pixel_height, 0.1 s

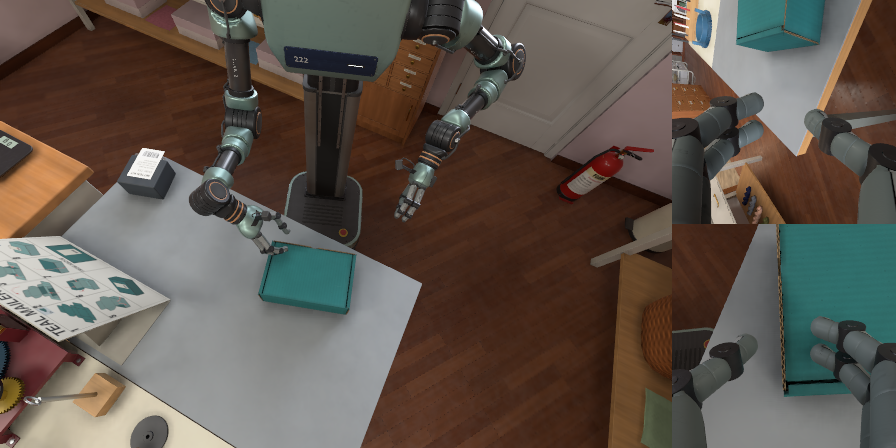R -98 805 340, 68 72 -13, -15 -3 -99, 40, tips 0 -29 145, 12 28 146, -12 28 147. L 232 747 406, -40 60 -69, 5 77 63, 30, tips 0 24 145, 12 -23 147, -12 -23 147. Base. Camera 914, 6 90 44, 100 -7 0

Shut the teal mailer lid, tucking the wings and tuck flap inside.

R273230136500500500499t500500500i500501500m500499500 L399212167500500500499t500500500i500500500m500499500 B500500500
